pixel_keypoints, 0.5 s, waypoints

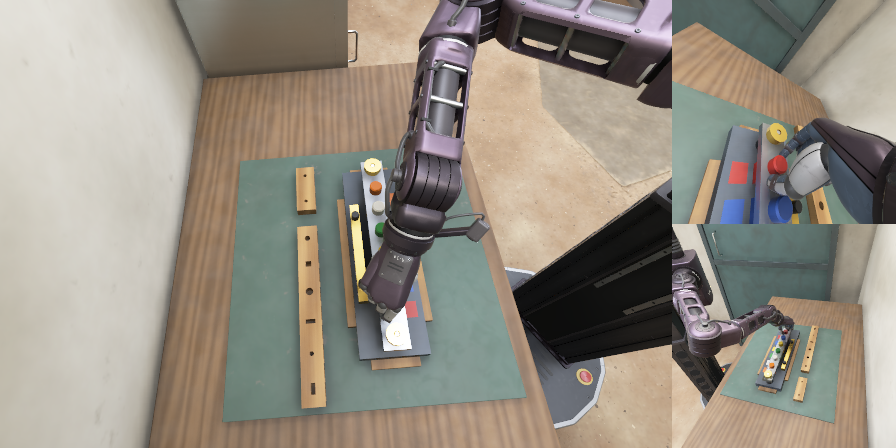R 85 117 524, 4 48 88, -44 80 -41, 14, tips 13 22 104, 13 59 105, 6 37 56, -9 35 49, -18 34 44. Base. Camera 599, -3 -46 -89

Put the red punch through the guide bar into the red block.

R566571487560595492551630488t500498500i500500500m500499506r500500503l500500503 B500500500
